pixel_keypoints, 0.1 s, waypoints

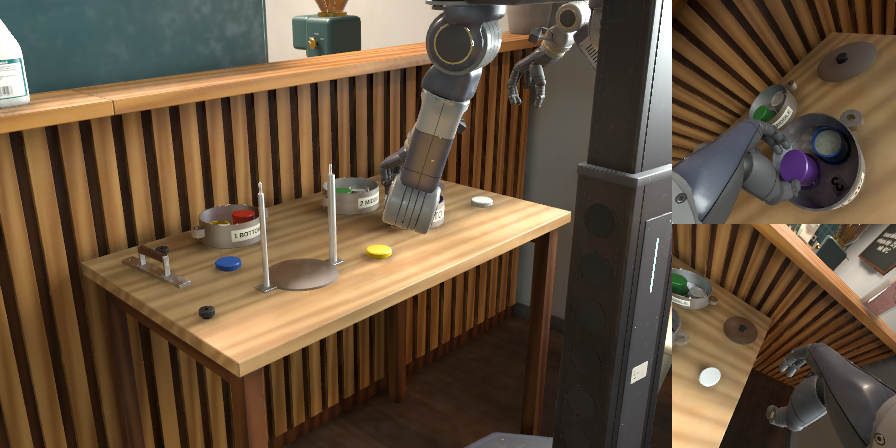R 473 -305 1753, 3 94 34, -56 -27 78, 53, tips 15 13 124, 24 81 125, 6 81 125, -10 40 66, -22 39 59. L 160 -65 1659, 2 94 34, 62 26 -74, 45, tips 15 -16 124, 24 -77 126, 6 -76 126, -10 -40 66, -21 -39 60. Base. Camera 579, -2 -94 -34

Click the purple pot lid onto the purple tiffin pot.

R691242500698319501678313498t500500500i500500500m500500500r500500500l500500500 L567384500573461505560455496t500489500i500510500m500509500r500500500l500500500 B500500500
